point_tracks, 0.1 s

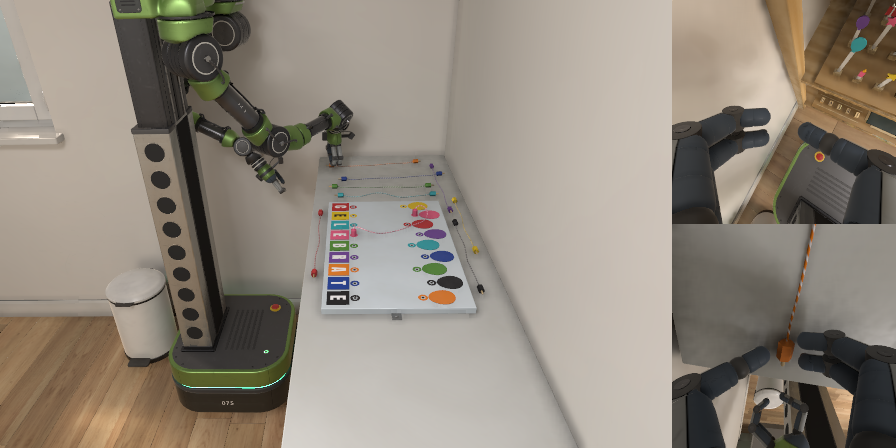R -12 -242 1949, -2 88 47, 32 45 -83, 25, tips 0 -22 130, 12 20 131, -12 20 131. L -214 -148 1977, 49 46 74, 39 65 -66, 25, tips 0 22 129, 12 -20 130, -12 -21 130. Base. Camera 1629, -3 -87 -50
0: (332.6, 133.8, 1.893)
1: (330.3, 160.9, 1.968)
2: (333.7, 164.8, 1.930)
3: (0.000, -0.022, 0.130)
4: (0.012, 0.020, 0.131)
5: (-0.012, 0.020, 0.131)
10: (265.0, 170.7, 1.888)
11: (284.2, 190.1, 1.962)
12: (280.7, 183.5, 1.992)
13: (0.000, 0.022, 0.129)
14: (0.012, -0.020, 0.130)
15: (-0.012, -0.021, 0.130)
base: (0.000, 0.000, 0.000)

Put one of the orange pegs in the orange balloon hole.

0: (332.6, 136.5, 1.898)
1: (330.3, 163.4, 1.973)
2: (333.8, 167.3, 1.936)
3: (0.000, -0.021, 0.130)
10: (265.0, 170.8, 1.888)
11: (284.2, 190.1, 1.962)
12: (280.8, 183.5, 1.992)
13: (0.000, 0.022, 0.130)
